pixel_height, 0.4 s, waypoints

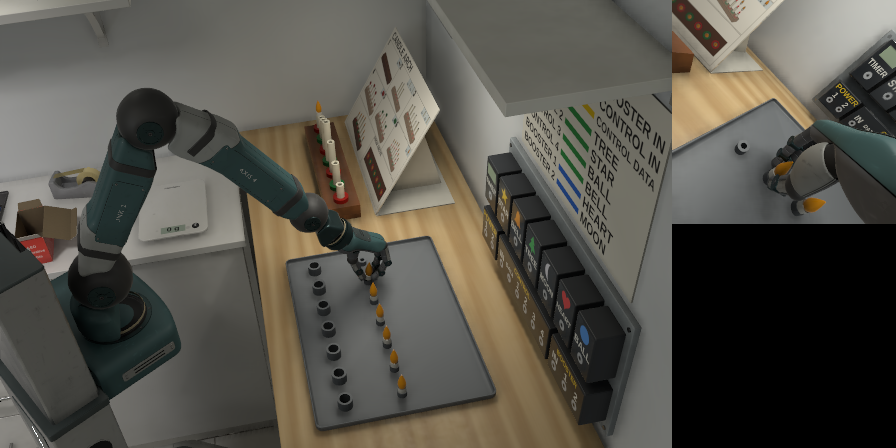R -13 1098 1156, 0 100 0, 96 0 26, 9, tips 15 34 125, 24 59 126, 6 58 125. Base. Camera 1131, -5 64 77, 100 7 0

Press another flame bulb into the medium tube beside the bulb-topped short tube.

R368258060500498500498t500502499i499499500m500500500 B500500500
